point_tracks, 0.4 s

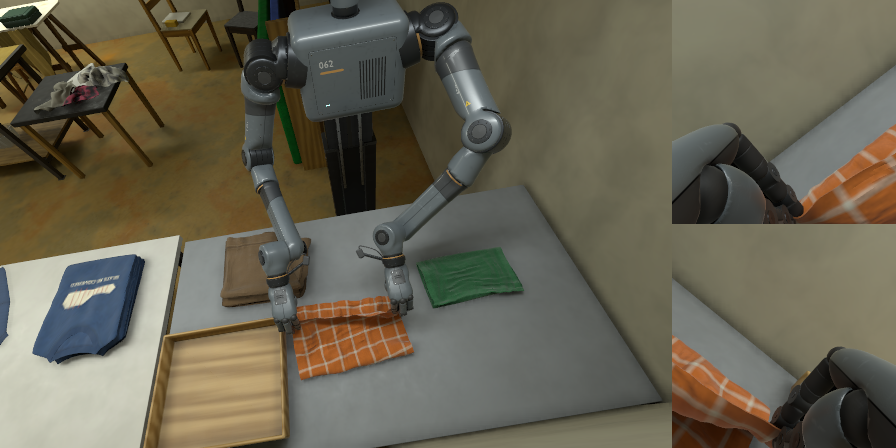R -120 297 903, 14 77 63, 13 61 -78, 0, tips 14 47 122, 24 52 126, 6 54 127, -13 48 121. L 176 248 894, 16 78 61, -13 -60 79, 0, tips 13 -45 123, 24 -49 125, 6 -54 126, -13 -48 121. Base. Camera 999, -10 -56 -82
0: (284.4, 298.7, 0.828)
1: (294.3, 320.6, 0.911)
2: (294.5, 326.5, 0.895)
3: (0.014, 0.047, 0.122)
4: (0.024, 0.052, 0.126)
5: (0.006, 0.054, 0.127)
6: (-0.013, 0.048, 0.121)
10: (393.4, 280.5, 0.821)
11: (394.2, 304.9, 0.902)
12: (396.1, 310.4, 0.887)
13: (0.013, -0.045, 0.123)
14: (0.024, -0.049, 0.125)
15: (0.006, -0.054, 0.126)
16: (-0.013, -0.048, 0.121)
base: (0.000, 0.000, 0.000)

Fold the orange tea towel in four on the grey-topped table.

0: (286.1, 294.2, 0.861)
1: (295.7, 316.8, 0.941)
2: (295.9, 322.3, 0.925)
3: (0.022, 0.078, 0.105)
4: (0.022, 0.028, 0.113)
5: (0.006, 0.040, 0.119)
6: (-0.012, 0.047, 0.121)
10: (390.8, 276.5, 0.856)
11: (392.1, 301.6, 0.934)
12: (394.0, 306.7, 0.917)
13: (0.022, -0.078, 0.104)
14: (0.022, -0.029, 0.114)
15: (0.006, -0.040, 0.118)
16: (-0.012, -0.047, 0.121)
